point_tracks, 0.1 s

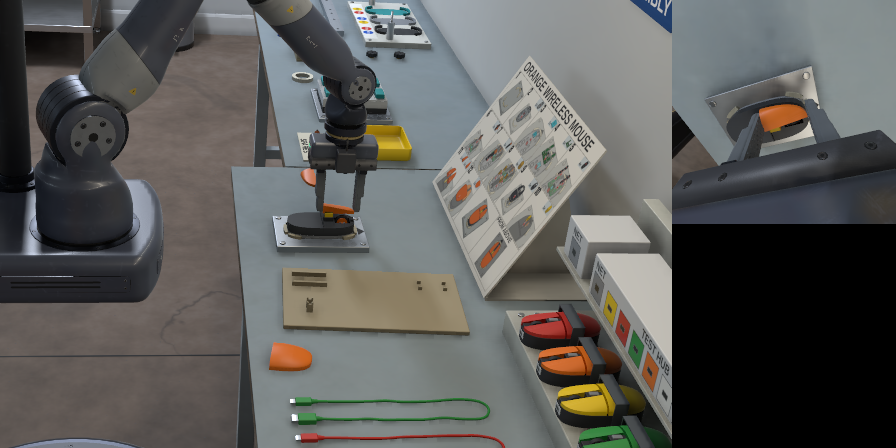R 4 -35 1876, -8 88 46, 99 2 15, 52. Base. Camera 1697, 8 -88 -46
0: (343.3, 137.9, 1.821)
1: (316.3, 202.0, 1.871)
2: (358.0, 202.7, 1.882)
base: (0.000, 0.000, 0.000)

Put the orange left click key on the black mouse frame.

0: (343.2, 141.7, 1.824)
1: (318.6, 205.6, 1.875)
2: (355.8, 206.2, 1.884)
